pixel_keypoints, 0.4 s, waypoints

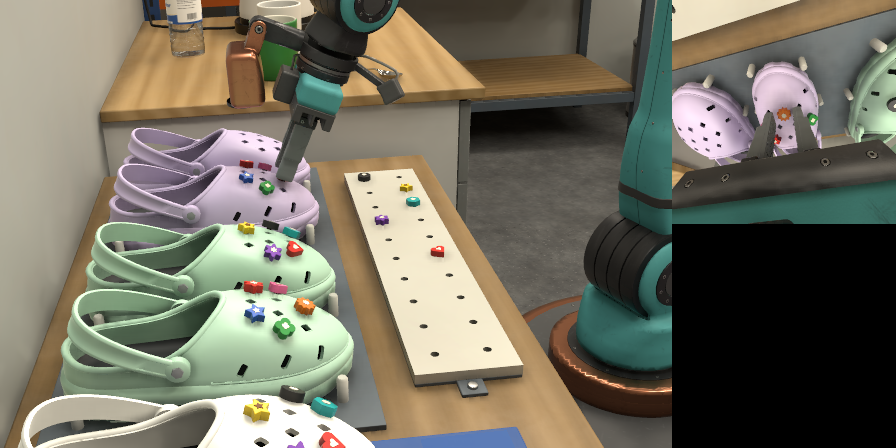R -60 -72 1021, -36 85 39, 10 45 -89, 24. Camera 446, -3 -91 -41

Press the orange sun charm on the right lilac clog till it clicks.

R485270498
